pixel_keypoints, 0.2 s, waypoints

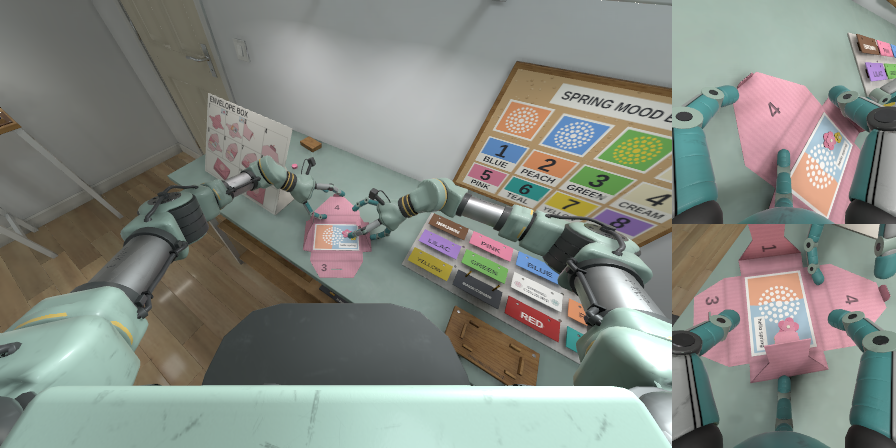R 77 7 698, -71 33 63, 49 -41 77, 107, tips 0 -60 147, 52 30 147, -56 32 146. L -22 -85 787, 77 28 58, 64 -26 -72, 105, tips 0 60 147, 52 -30 146, -52 -30 147. Base. Head 0 52. Camera 620, 0 -61 -79

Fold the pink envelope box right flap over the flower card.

R557479490515511493530488486t500500500i500500500m504497501 L464446505505454501481473510t500499501i500500500m493487498 E499500
